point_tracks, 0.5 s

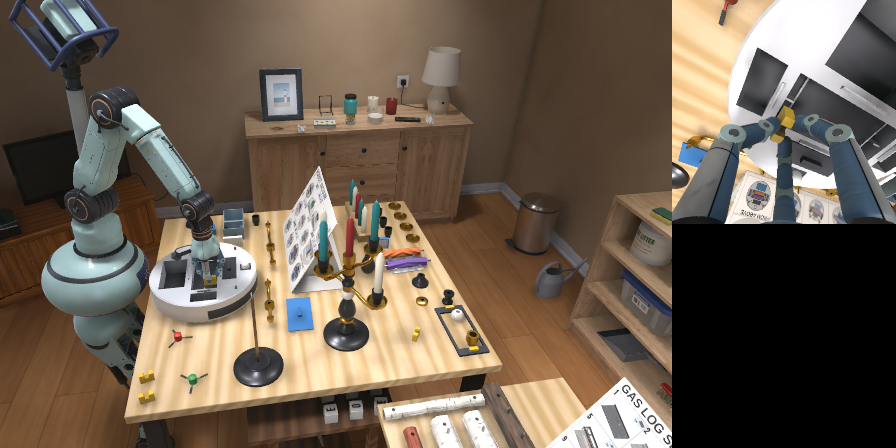R -396 162 1535, 0 85 53, -15 -52 84, 17, tips 0 -13 147, 15 10 147, -16 10 147. Base. Camera 1080, 2 -85 -53
0: (203.1, 243.0, 1.472)
1: (208.1, 278.4, 1.520)
2: (208.8, 271.1, 1.551)
3: (0.000, -0.013, 0.147)
4: (0.015, 0.010, 0.147)
5: (-0.016, 0.010, 0.147)
base: (0.000, 0.000, 0.000)

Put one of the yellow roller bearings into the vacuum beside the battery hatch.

0: (204.5, 245.5, 1.469)
1: (208.8, 278.5, 1.527)
2: (209.0, 273.8, 1.546)
3: (0.000, -0.003, 0.142)
4: (0.011, 0.005, 0.146)
5: (-0.012, 0.004, 0.145)
